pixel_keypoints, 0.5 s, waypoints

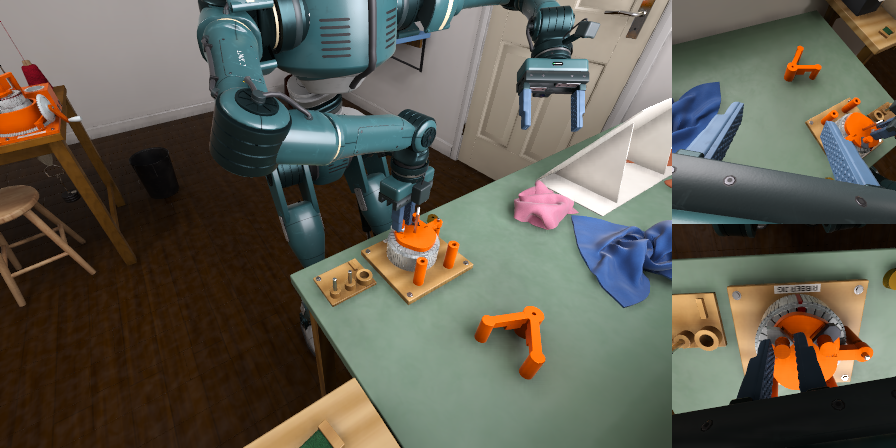R 141 -4 716, 3 75 66, 75 -45 48, 21. L 409 -193 636, -10 98 -15, -99 -8 13, 79. Base. Camera 570, -3 -76 -65

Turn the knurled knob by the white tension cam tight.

R570425499563502499566489499 L712262500685346500740350500 B500500500
